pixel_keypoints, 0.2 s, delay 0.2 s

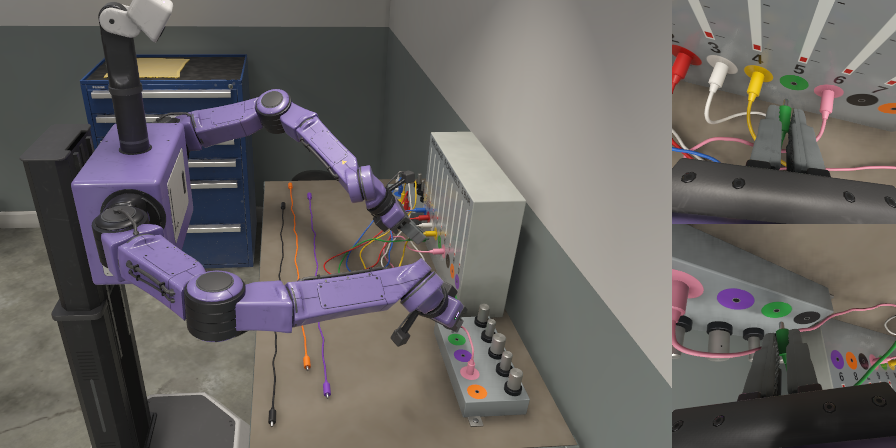R 231 194 1159, 45 43 78, -73 -33 60, 12. L 200 28 1429, 68 57 46, 16 50 -85, 12. Base. Camera 1684, 2 -87 -50

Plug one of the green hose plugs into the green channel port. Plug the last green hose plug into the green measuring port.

R598625505623651508614644502 L553477507585525506583518499 B500500500
